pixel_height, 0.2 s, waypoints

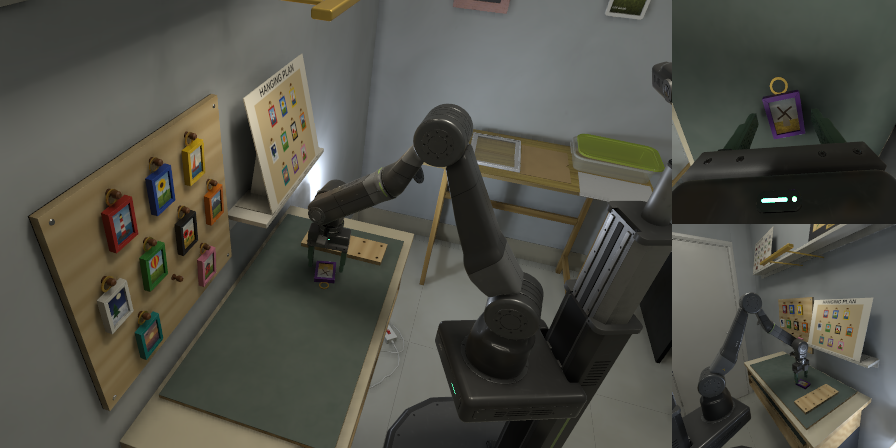R 24 897 1033, -4 100 -2, -99 -4 17, 77. Base. Camera 953, 3 59 81, 100 -6 0

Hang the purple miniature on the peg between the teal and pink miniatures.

R325264055502490496500
